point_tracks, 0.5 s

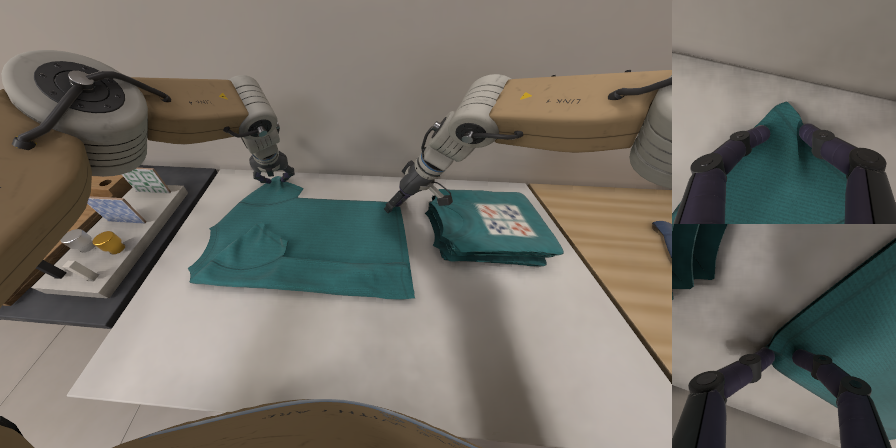R 157 -50 604, -24 45 86, -75 48 -46, 16, tips 0 -17 146, 0 16 147. L -182 -134 676, -11 21 97, 98 -14 14, 27, tips 0 23 146, 0 -21 147. Base. Head 5 49. Camera 445, 0 -65 -76
0: (418.2, 176.6, 0.500)
1: (397.5, 201.6, 0.612)
2: (389.0, 207.5, 0.595)
3: (0.000, -0.017, 0.146)
4: (0.000, 0.016, 0.147)
10: (267.5, 159.3, 0.560)
11: (282.6, 177.6, 0.680)
12: (266.7, 179.3, 0.673)
13: (0.000, 0.023, 0.146)
14: (0.000, -0.021, 0.147)
base: (0.000, 0.000, 0.000)
head: (0.081, 0.862)

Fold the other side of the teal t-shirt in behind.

0: (416.0, 178.7, 0.498)
1: (393.8, 204.8, 0.606)
2: (388.9, 208.2, 0.596)
3: (0.000, -0.010, 0.146)
4: (0.000, 0.006, 0.146)
10: (267.1, 160.5, 0.558)
11: (278.9, 179.2, 0.677)
12: (269.4, 180.2, 0.673)
13: (0.000, 0.013, 0.146)
14: (0.000, -0.010, 0.147)
